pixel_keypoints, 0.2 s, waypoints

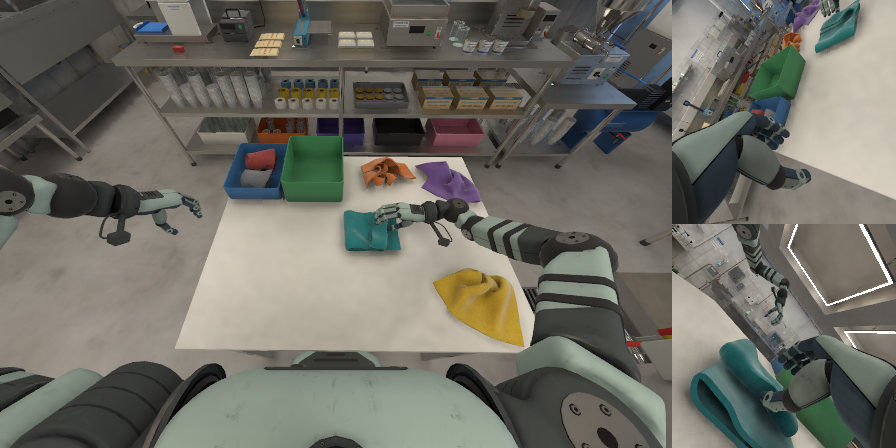R 144 3 670, -72 39 58, -69 -39 -61, 44, tips 12 11 104, 18 68 105, 4 68 105, -11 68 102. L -364 -5 543, 0 56 83, -59 67 -45, 50, tips 13 -8 104, 18 -71 106, 4 -71 105, -10 -71 102. Base. Head 0 56. Camera 1411, 0 -56 -83

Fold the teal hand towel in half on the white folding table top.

R587474500554505496543495505t500500500i500500500m500500500r500500500 L316444500338508503361483497t500500500i500500500m500500500r500500500
